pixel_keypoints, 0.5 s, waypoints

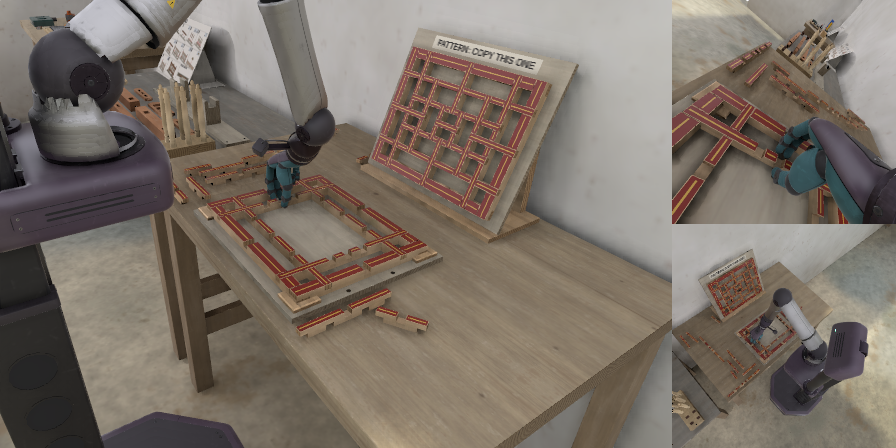R -124 -57 1140, -6 86 51, -52 -46 71, 21, tips 15 29 124, 24 64 125, 6 65 125, -10 40 66, -21 39 60. Base. Camera 1377, 3 -86 -50

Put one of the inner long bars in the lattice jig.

R445339562450417557441406559t500499500m500500501r500500500l500500500
